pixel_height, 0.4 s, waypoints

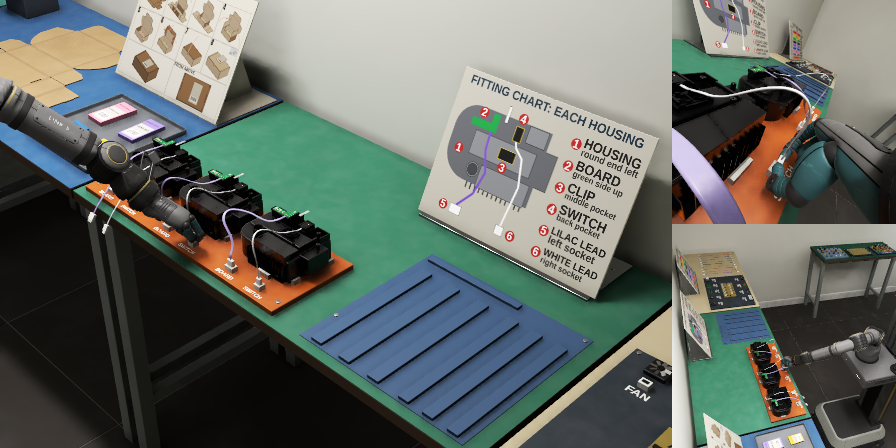R -281 1052 1565, 29 92 26, 76 -5 -65, 1, tips 16 28 91, 16 47 92, 6 38 53. Base. Camera 1079, -1 55 84, 100 1 0

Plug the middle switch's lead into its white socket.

R193240021500504501499t502523484i505478482m500500500 B500500500
